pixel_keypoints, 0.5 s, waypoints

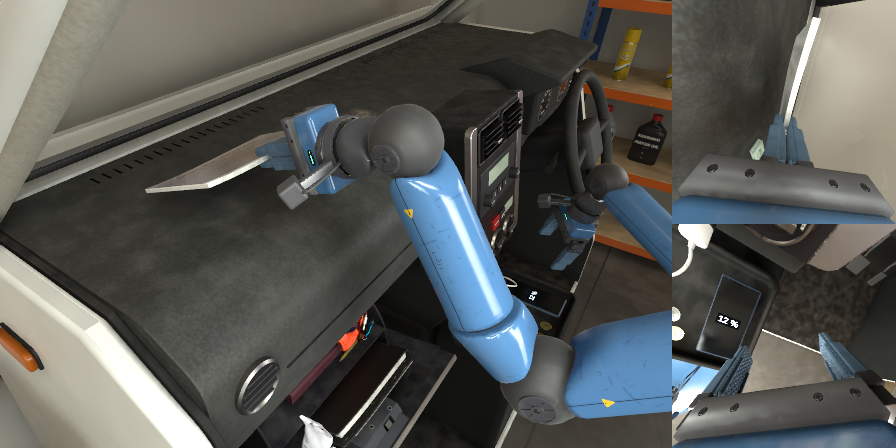R 515 56 1177, -17 64 75, 1 -76 65, 94. L -87 -92 654, -70 -5 71, -30 -89 -35, 5. Camera 1509, 1 -82 -57

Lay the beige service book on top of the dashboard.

R741484500 L436376564384386563390405558
